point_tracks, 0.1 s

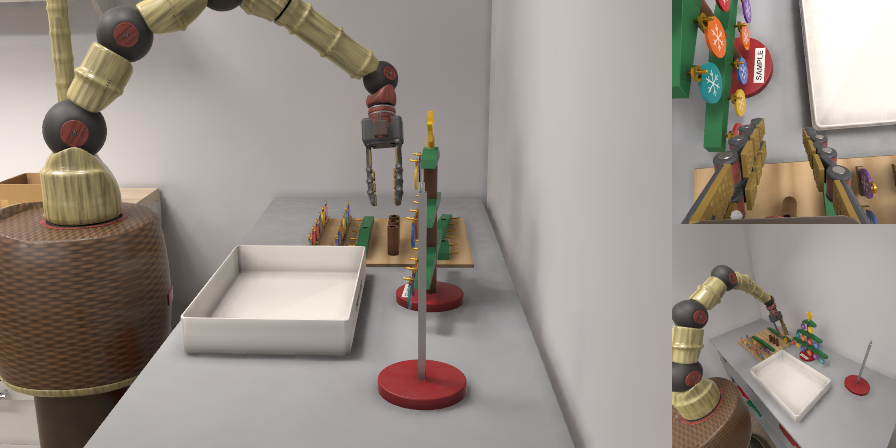R 111 -64 1711, 3 98 -18, -99 6 16, 40. Base. Camera 1410, -3 -96 -26
0: (382.2, 143.2, 1.732)
1: (397.7, 193.8, 1.706)
2: (371.1, 195.5, 1.715)
base: (0.000, 0.000, 0.000)

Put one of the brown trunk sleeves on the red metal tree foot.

0: (386.2, 144.9, 1.791)
1: (400.5, 193.7, 1.761)
2: (374.5, 194.9, 1.770)
